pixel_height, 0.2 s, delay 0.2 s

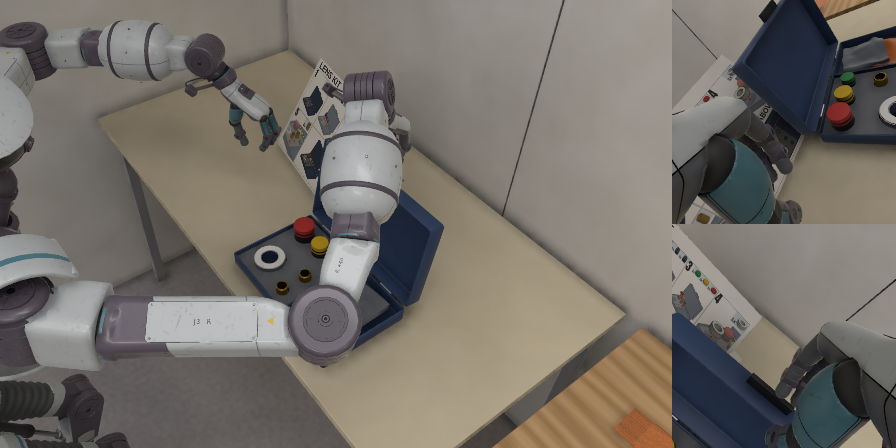R 112 926 1084, -11 99 -10, 68 15 72, 33, tips 21 31 153, 29 85 155, 6 84 154. L -195 1059 1326, 0 100 0, -96 0 26, 32, tips 21 -32 153, 30 -84 154, 6 -84 154. Base. Camera 1263, 1 72 70, 100 -2 0

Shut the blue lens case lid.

R386155335498518500500t500500500i500500500m500500500 L250134201500490500501t500500500i500500501m500500500 B500500500
